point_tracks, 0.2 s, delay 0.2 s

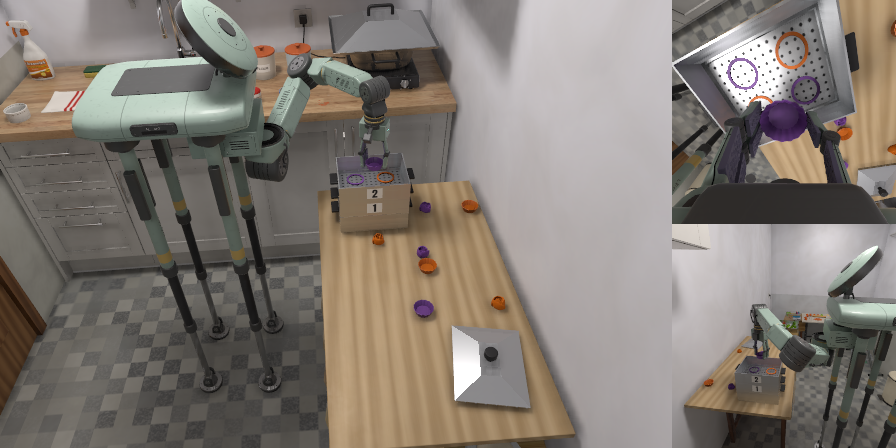R 124 -202 1648, 5 75 66, 94 19 -29, 56. Base. Camera 1311, -4 -75 -66
0: (373.6, 127.2, 1.569)
1: (362.3, 158.2, 1.658)
2: (385.0, 161.8, 1.637)
base: (0.000, 0.000, 0.000)

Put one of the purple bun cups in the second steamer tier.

0: (356.1, 123.2, 1.623)
1: (345.7, 155.6, 1.702)
2: (368.0, 154.2, 1.702)
